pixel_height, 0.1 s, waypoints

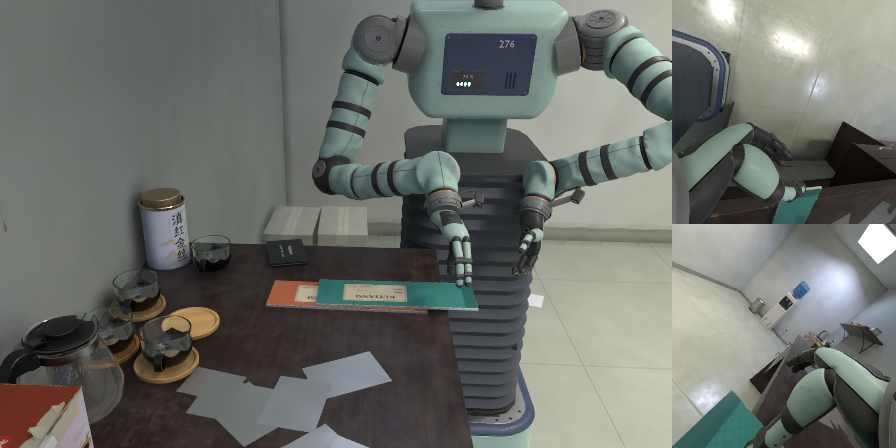R 207 483 907, 2 95 -30, 3 -30 -95, 81, tips 13 -15 101, 18 94 102, 3 94 103. L 351 506 1016, -53 7 -85, -4 -100 -6, 31, tips 13 -18 105, 18 -61 106, 4 -61 106. Camera 551, 0 39 92, 100 0 0

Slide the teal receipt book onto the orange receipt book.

R484277066499499500500t500500500i500501499m500500500 L546252057499501500499t500500500m500500500
